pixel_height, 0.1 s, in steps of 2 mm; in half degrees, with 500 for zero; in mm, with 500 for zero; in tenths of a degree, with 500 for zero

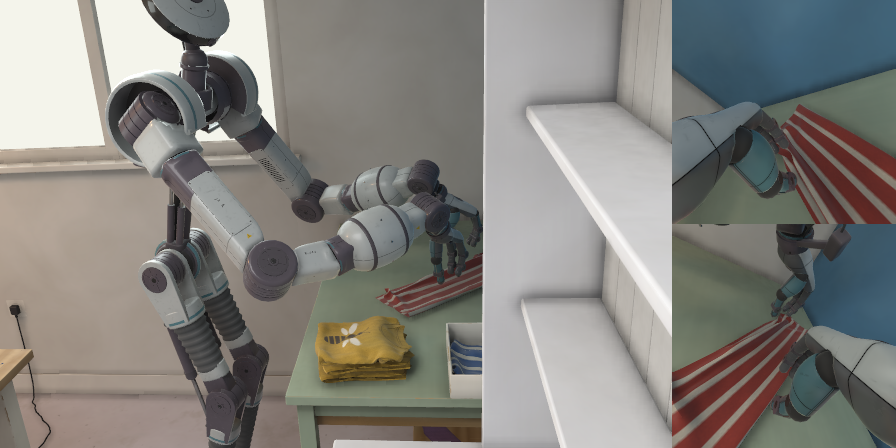R 254 818 1740, 1 100 0, 64 -1 77, 44, tips 21 26 153, 30 91 155, 6 91 155. L 333 816 1949, 1 100 0, -93 1 -36, 45, tips 22 -26 153, 30 -91 155, 6 -91 154. Base. Camera 1685, -2 35 94, 100 7 0

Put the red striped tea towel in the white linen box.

R458271431500494500500t500500500i500500500m500500500 L453246432500506501499t500500500i500500500m500501500
